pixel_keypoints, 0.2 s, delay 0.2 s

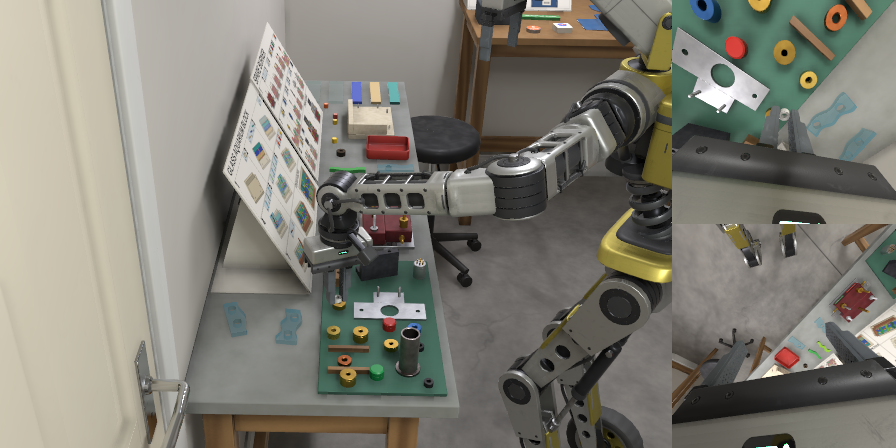R 343 -371 1617, -1 85 52, -62 40 -67, 110. L 2 127 1379, -2 85 53, -93 18 -33, 14. Camera 889, 1 -85 -52

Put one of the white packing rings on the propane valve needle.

R668151500 L521456526514543527525539523
